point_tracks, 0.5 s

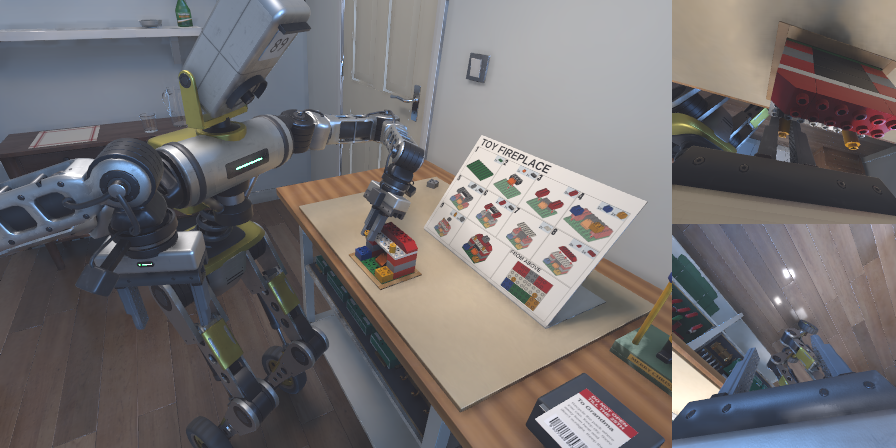R -220 124 494, -1 85 52, -100 4 -8, 73. L 82 24 913, -41 86 29, 49 48 -73, 15. Base. Camera 588, 1 -85 -52
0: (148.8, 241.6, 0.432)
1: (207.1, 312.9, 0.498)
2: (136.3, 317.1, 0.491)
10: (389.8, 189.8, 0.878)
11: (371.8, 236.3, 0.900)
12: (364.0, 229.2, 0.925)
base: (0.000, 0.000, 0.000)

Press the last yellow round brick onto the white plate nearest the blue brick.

0: (149.1, 241.6, 0.432)
1: (207.4, 312.9, 0.498)
2: (136.6, 317.1, 0.491)
10: (387.8, 194.2, 0.880)
11: (368.1, 238.7, 0.908)
12: (363.7, 234.7, 0.923)
base: (0.000, 0.000, 0.001)
